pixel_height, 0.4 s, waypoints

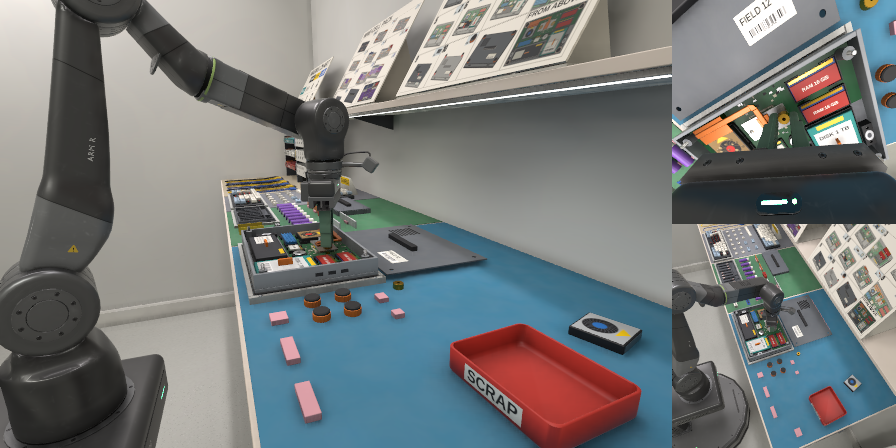R -24 205 694, 0 100 0, -11 0 -99, 16. Base. Camera 256, -1 24 97, 100 3 0

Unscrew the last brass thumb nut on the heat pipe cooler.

R326238051500437500496 B500500500
